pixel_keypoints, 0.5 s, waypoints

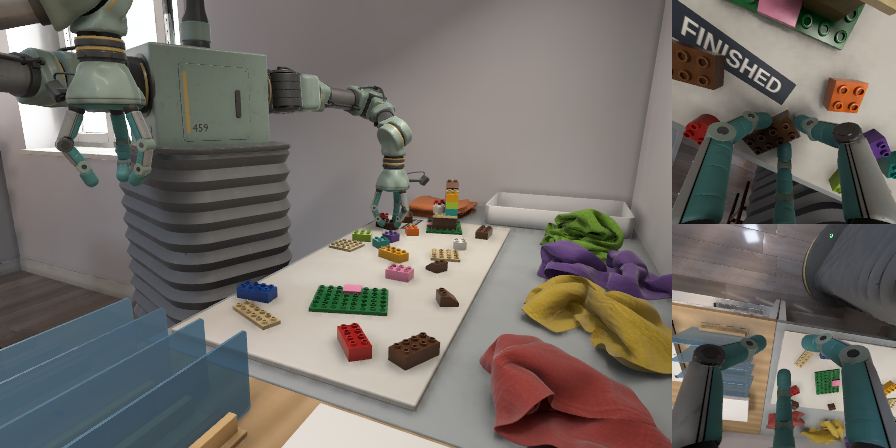R -310 -70 609, 0 97 24, 74 -16 65, 47, tips 0 -31 146, 27 16 147, -27 16 147. L 157 -8 1215, 0 97 24, 60 19 -78, 32, tips 0 22 146, 22 -12 147, -22 -12 147. Base. Camera 317, 0 -97 -24

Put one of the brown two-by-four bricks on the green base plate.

R270293500257428503304422498t500500501i500500500m500500500 L556426486558492492550489481t500486493i480510489m520509490 B500500500
